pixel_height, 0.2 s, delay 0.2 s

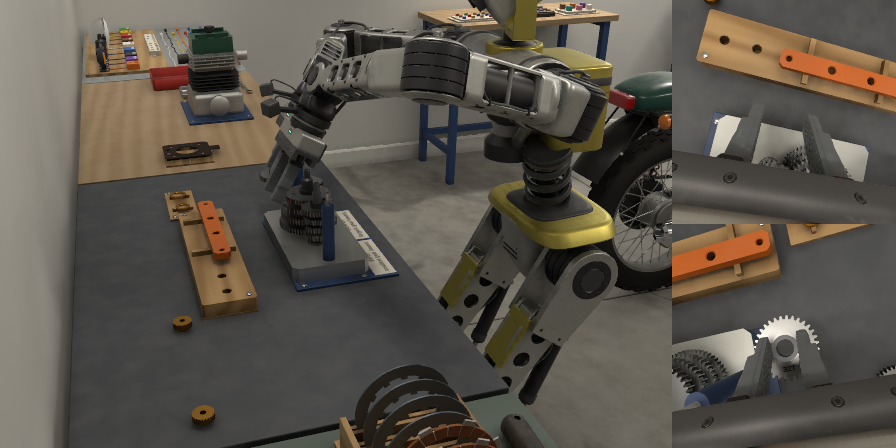R -133 537 1448, -48 87 -14, -28 1 96, 26. L -114 499 1220, -47 87 -16, -31 0 95, 41. Base. Camera 648, -1 42 91, 100 1 0

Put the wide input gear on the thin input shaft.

R266153165500500500474 L262222131500496501504
